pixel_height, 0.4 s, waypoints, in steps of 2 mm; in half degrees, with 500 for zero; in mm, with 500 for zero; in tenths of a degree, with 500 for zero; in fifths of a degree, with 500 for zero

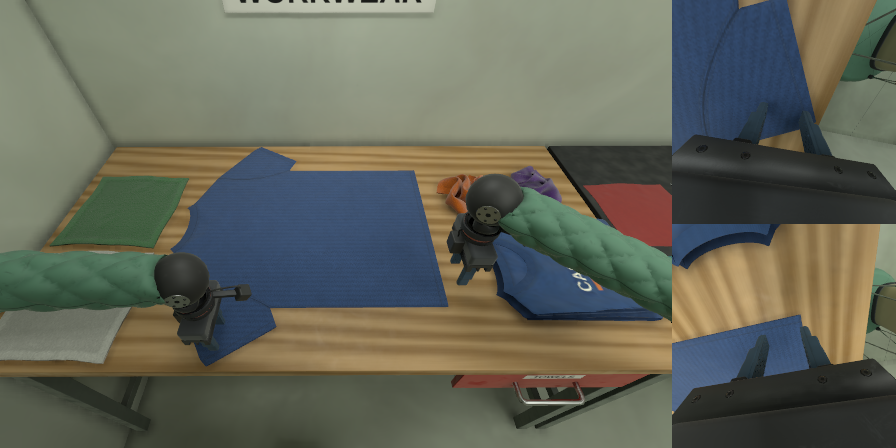R 267 598 398, 0 100 -1, 0 -1 -100, 45. L -252 668 287, 0 100 0, 1 0 -100, 45. Base. Head 0 48. Camera 1504, 0 75 66, 100 0 0

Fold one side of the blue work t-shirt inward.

R439285417500500500500 L215336414500500500500
